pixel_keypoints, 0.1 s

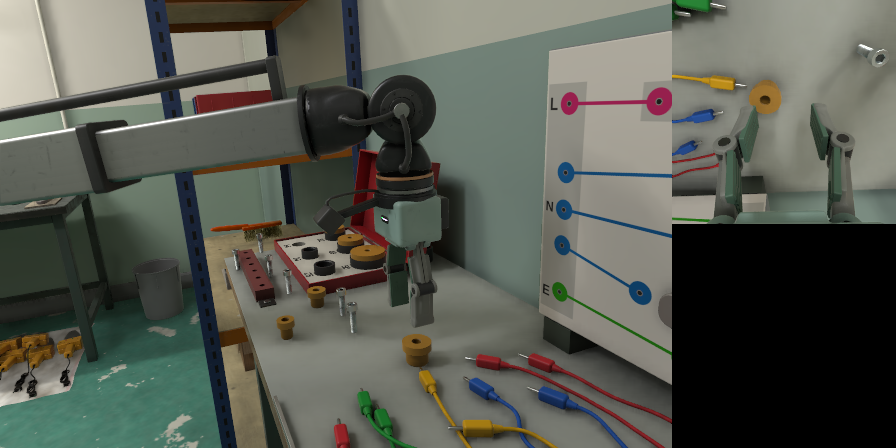R 88 96 552, 8 96 27, -32 -23 92, 49. Camera 310, -8 -96 -26

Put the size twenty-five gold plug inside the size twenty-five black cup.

R574489470593656468564620472
